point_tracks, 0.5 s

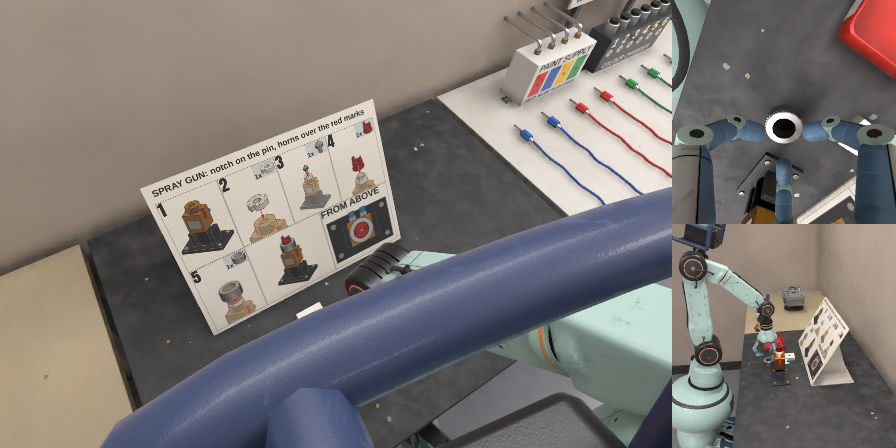R 54 215 733, -2 57 82, -58 -67 46, 44, tips 0 -30 132, 26 15 133, -26 15 132. Camera 772, 2 -57 -82
0: (373.7, 322.5, 0.635)
1: (379.0, 365.5, 0.718)
2: (355.6, 334.9, 0.748)
3: (0.000, -0.030, 0.132)
4: (0.026, 0.015, 0.133)
5: (-0.026, 0.015, 0.132)

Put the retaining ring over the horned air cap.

0: (373.2, 326.3, 0.646)
1: (381.3, 372.2, 0.726)
2: (352.2, 334.0, 0.762)
3: (0.000, -0.038, 0.140)
4: (0.034, 0.020, 0.141)
5: (-0.034, 0.019, 0.140)
